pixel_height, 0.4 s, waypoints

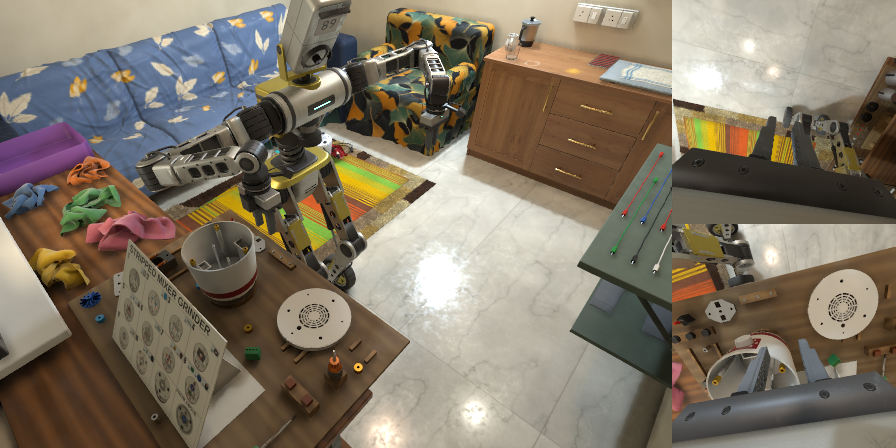R -208 678 763, 0 100 -1, 73 -1 -68, 41. L 313 719 1226, 0 100 0, -68 0 -73, 23. Base. Camera 927, -2 67 75, 100 3 0

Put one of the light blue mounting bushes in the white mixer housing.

R209225253495500505500 L430142208 B500500500
